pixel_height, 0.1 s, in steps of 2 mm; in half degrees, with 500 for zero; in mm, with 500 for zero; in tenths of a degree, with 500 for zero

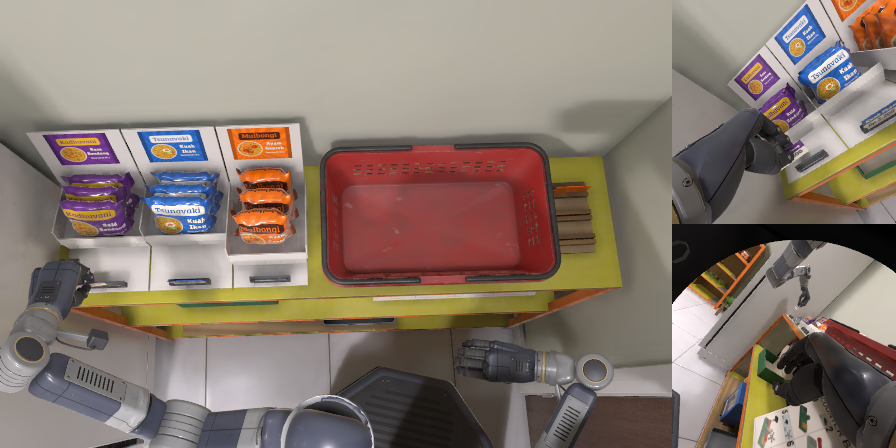R 267 1282 49, -57 81 13, -82 -57 2, 17, tips 15 31 124, 21 63 125, 4 64 125, -12 64 121, -27 66 110. L -450 1098 188, -2 99 17, 0 17 -99, 0, tips 16 -39 124, 22 -52 126, 4 -52 124, -13 -48 122, -28 -50 109. Base. Camera 2061, 0 96 26, 100 0 0

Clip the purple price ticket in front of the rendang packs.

R470372366490506491499t500500500m500500500r500501500l500500500 L087284471500499501500t501492498i499506498m500500500r501503498l500500500 B500500500
